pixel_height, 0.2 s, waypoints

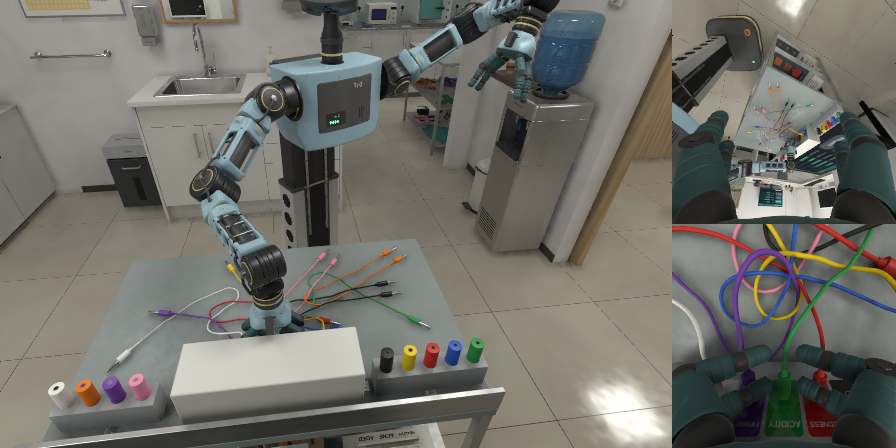R -137 686 522, 1 100 -4, 99 0 13, 20, tips 19 -18 109, 19 18 109, -19 19 109, -19 -19 110. L 408 268 977, -33 91 -23, 57 0 -82, 112, tips 19 66 131, 19 -66 131, -19 -66 131, -19 66 131. Base. Camera 734, 0 57 82, 100 1 0

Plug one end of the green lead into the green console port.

R275344046500498500486t500508500i500492500m500492500r500509499 L497089466500500500500 B500500500
